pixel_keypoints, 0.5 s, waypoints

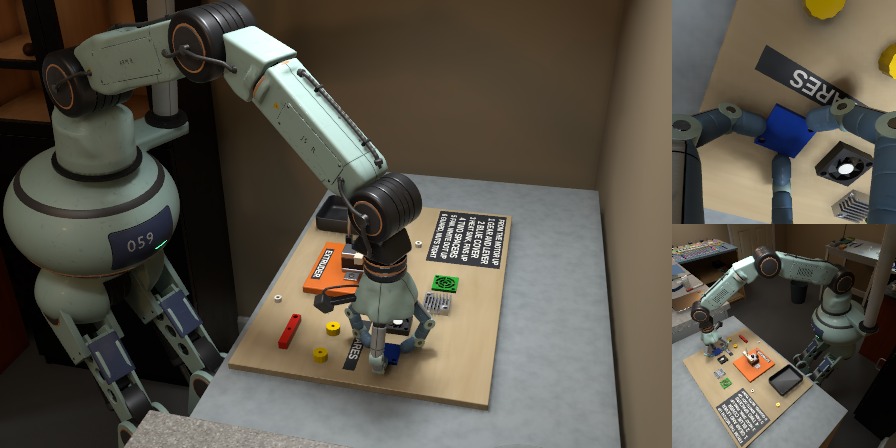R 73 192 1079, 4 85 52, 26 -51 82, 41, tips 0 -25 133, 27 13 134, -27 13 134. Base. Camera 717, -3 -87 -49

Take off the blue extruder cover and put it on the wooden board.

R548594500543716495553668504t500492502i503504502m497505502 B500500500
